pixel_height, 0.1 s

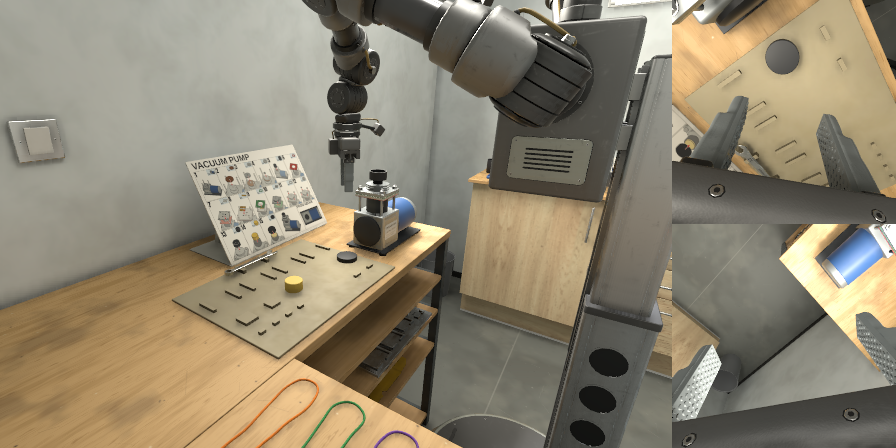R 376 -88 1179, -1 100 0, -91 -1 -41, 110. L 27 224 927, 0 100 1, 12 1 -99, 57. Base. Camera 444, 0 34 94, 100 0 0

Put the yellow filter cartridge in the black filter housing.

R465057532 L330204178499485500500 B500500500
